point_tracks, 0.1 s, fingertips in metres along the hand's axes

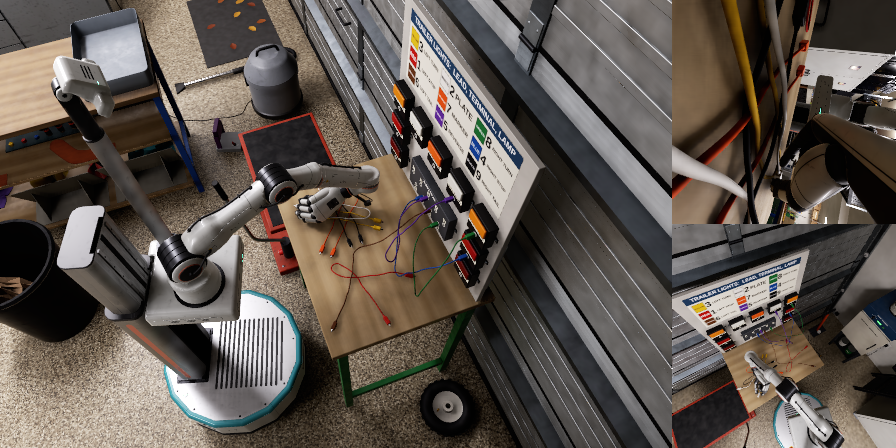R -129 -62 1878, -73 -6 68, -48 76 -44, 10, tips 21 45 176, 22 91 177, 9 62 102, -14 57 92, -30 55 83. Base. Camera 1564, -5 -53 -85
0: (323.7, 208.4, 1.796)
1: (303.5, 204.1, 1.884)
2: (299.5, 209.9, 1.871)
3 thumb: (0.021, 0.045, 0.176)
4 index: (0.022, 0.091, 0.177)
5 middle: (0.009, 0.062, 0.102)
6 ring: (-0.014, 0.057, 0.092)
7 little: (-0.030, 0.055, 0.083)
base: (0.000, 0.000, 0.000)

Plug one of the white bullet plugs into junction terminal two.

0: (323.7, 208.4, 1.796)
1: (302.8, 205.1, 1.882)
2: (300.1, 209.0, 1.873)
3 thumb: (0.022, 0.055, 0.174)
4 index: (0.023, 0.081, 0.175)
5 middle: (0.009, 0.062, 0.097)
6 ring: (-0.014, 0.057, 0.088)
7 little: (-0.029, 0.056, 0.079)
